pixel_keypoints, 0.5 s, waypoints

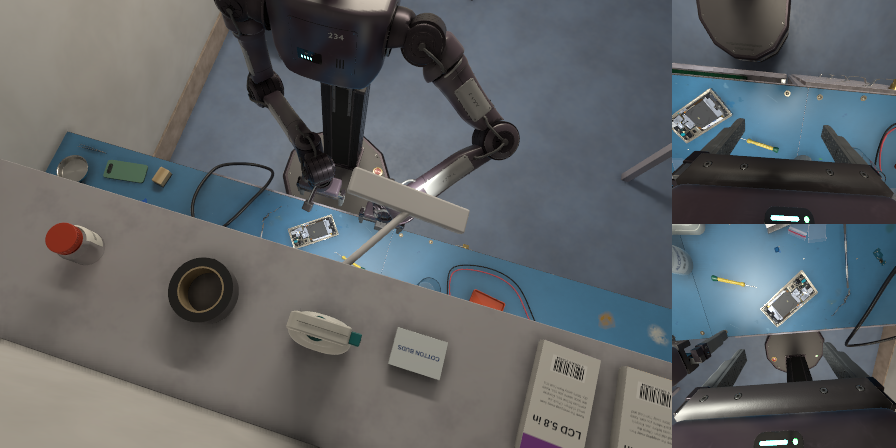R -43 -83 1311, 0 28 96, -96 -28 8, 110. L 140 2 1385, -1 29 96, 96 28 -8, 110. Base. Camera 1459, 0 -28 -96

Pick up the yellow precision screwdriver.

R484435500505466500464449500 L547482500562508500523491500 B508543493
